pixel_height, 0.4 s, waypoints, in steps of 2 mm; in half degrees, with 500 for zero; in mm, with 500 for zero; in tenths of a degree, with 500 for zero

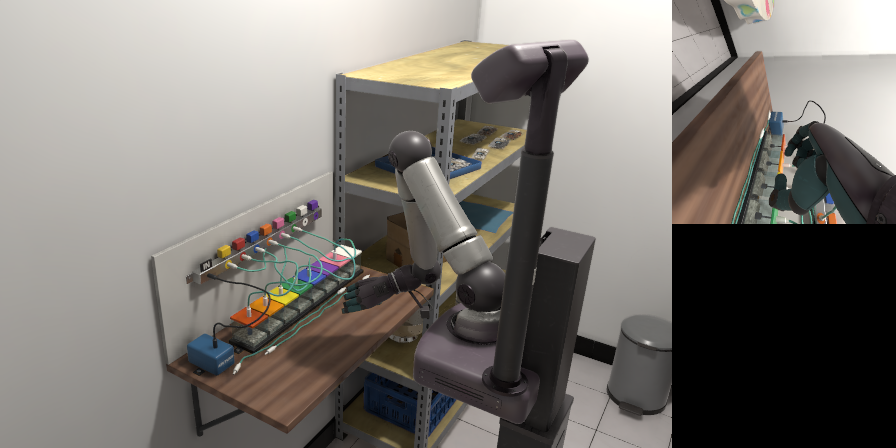R 36 884 1408, -67 61 42, -64 -18 -75, 16, tips 17 24 106, 17 67 108, 6 44 74, -10 40 66, -21 40 60. Base. Camera 1854, 0 41 91, 100 0 0

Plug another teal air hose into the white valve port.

R334331469446515476493t501506498i501493497m500500498r500500498l500500498 B500500500
